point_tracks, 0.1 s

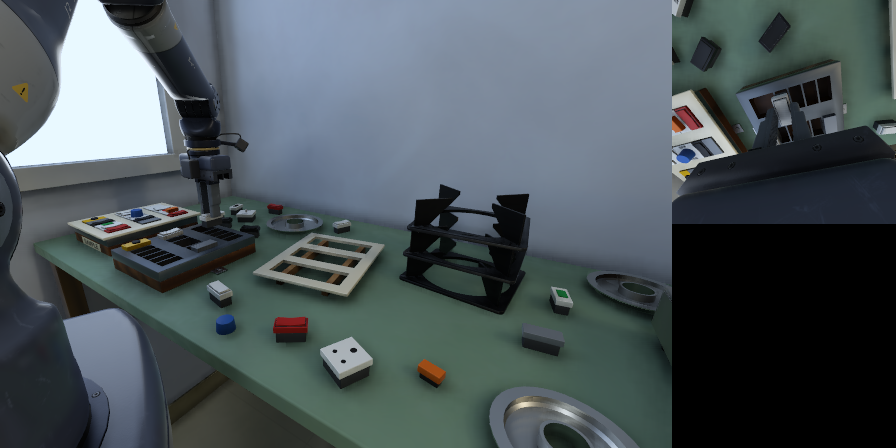R -275 -30 696, -1 95 31, 84 18 -52, 21. Base. Camera 1085, 1 -95 -32
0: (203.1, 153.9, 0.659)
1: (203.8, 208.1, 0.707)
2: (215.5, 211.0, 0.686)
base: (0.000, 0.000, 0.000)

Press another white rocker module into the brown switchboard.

0: (203.3, 154.8, 0.659)
1: (205.1, 209.2, 0.705)
2: (214.5, 211.6, 0.688)
